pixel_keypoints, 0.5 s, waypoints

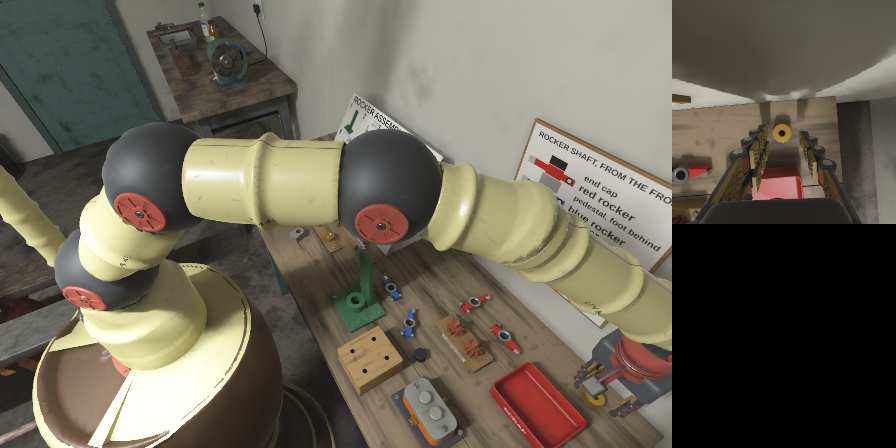R 480 305 638, 23 64 73, 41 62 -67, 45. Base. Camera 750, -7 -71 -70

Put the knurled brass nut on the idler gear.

R787715504 B501499500
